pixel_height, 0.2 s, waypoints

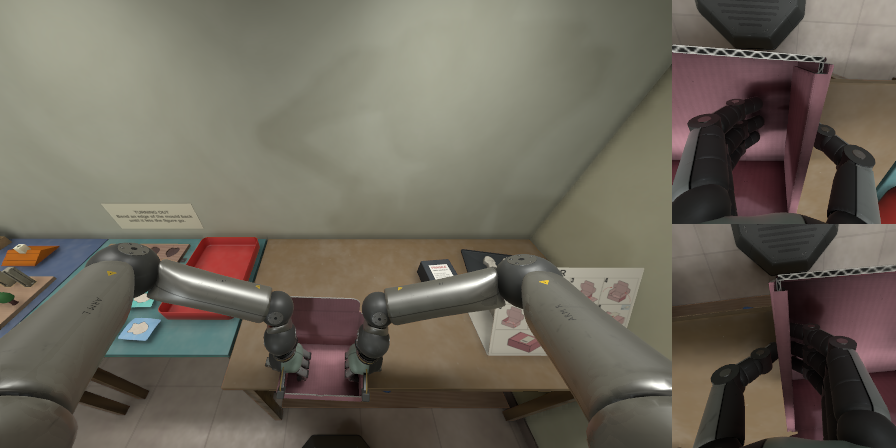R 73 773 214, -5 100 1, -100 -5 3, 4, tips 0 -11 142, 23 10 145, 0 10 145, -23 10 145. L -141 780 220, -4 100 0, -100 -5 5, 47, tips 0 34 145, 23 -32 146, 0 -31 146, -23 -36 146. Base. Head 0 41. Camera 801, 0 66 75, 100 0 0

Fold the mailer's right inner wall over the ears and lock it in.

R359369028500500500496t500516493i500492497m500489496r500490496 L289369011499500503508t500500500i500495501m500493501r500499502 B500500500 E500501
